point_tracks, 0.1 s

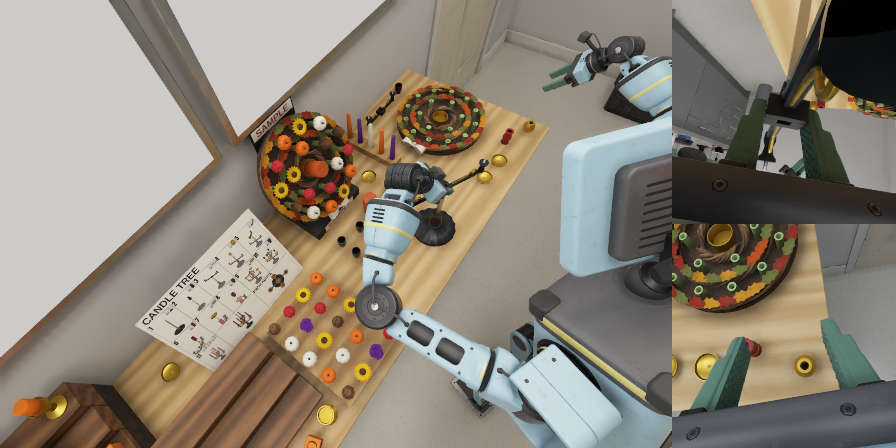R 721 -479 1160, -46 6 88, 55 -76 34, 60. L 308 -106 978, 69 3 72, -45 -77 46, 30. Base. Camera 1113, -11 -46 -88
0: (589.8, 63.3, 1.054)
1: (545.8, 87.8, 1.147)
2: (553.9, 72.9, 1.174)
10: (422.3, 180.7, 0.891)
11: (438.6, 179.4, 0.990)
12: (449.1, 192.0, 0.967)
base: (0.000, 0.000, 0.000)

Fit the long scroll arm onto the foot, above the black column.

0: (590.0, 63.4, 1.053)
1: (546.0, 87.8, 1.146)
2: (554.1, 72.9, 1.173)
10: (422.8, 179.8, 0.895)
11: (442.0, 182.1, 0.986)
12: (446.2, 187.2, 0.977)
